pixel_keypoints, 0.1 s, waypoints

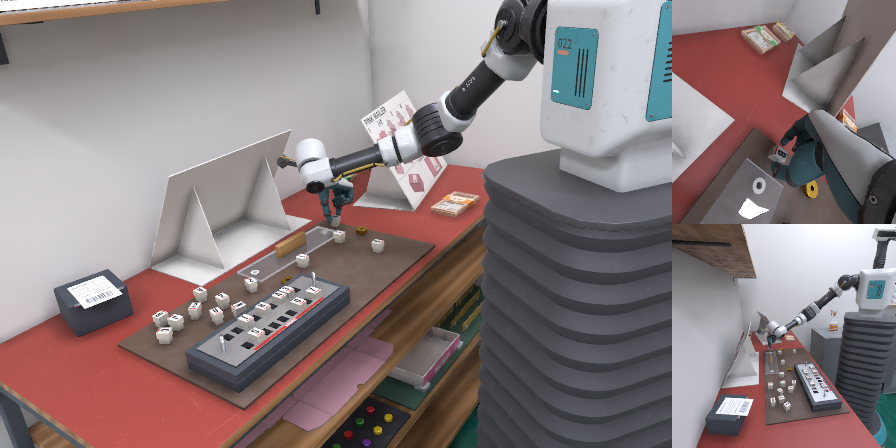R -6 -26 1540, 8 91 40, 50 -38 77, 17, tips 15 25 124, 15 70 125, 7 44 75, -10 40 66, -22 39 60. Base. Camera 637, -7 -91 -40

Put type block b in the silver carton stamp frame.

R493426501495490503499484499t500499500i500499500m500500500r500501499l500500500 B500500500
